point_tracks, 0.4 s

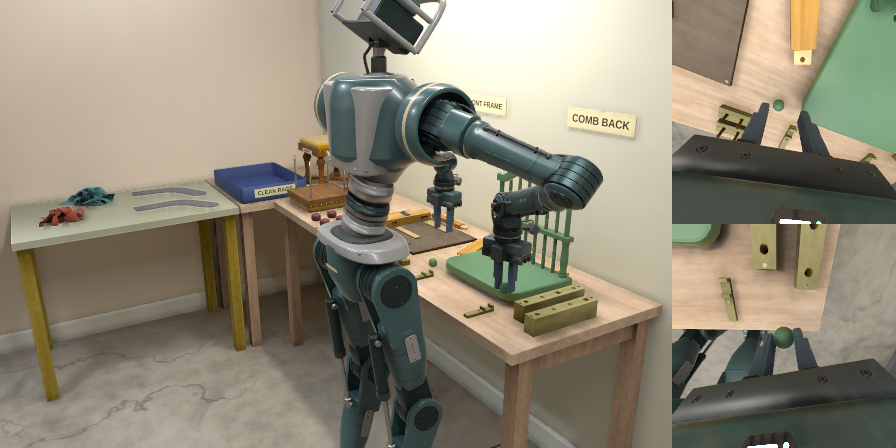R 419 153 1520, 3 96 29, 66 20 -72, 26. L 347 6 1979, 3 95 31, 60 23 -77, 41. Base. Camera 765, -3 -95 -31
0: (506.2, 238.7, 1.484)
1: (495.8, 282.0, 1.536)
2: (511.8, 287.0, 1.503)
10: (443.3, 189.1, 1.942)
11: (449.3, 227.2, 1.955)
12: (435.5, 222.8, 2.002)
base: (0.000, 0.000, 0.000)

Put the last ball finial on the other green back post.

0: (506.2, 238.7, 1.484)
1: (500.0, 283.3, 1.527)
2: (507.4, 285.7, 1.512)
10: (440.4, 194.5, 1.952)
11: (447.0, 232.2, 1.967)
12: (432.1, 228.1, 2.010)
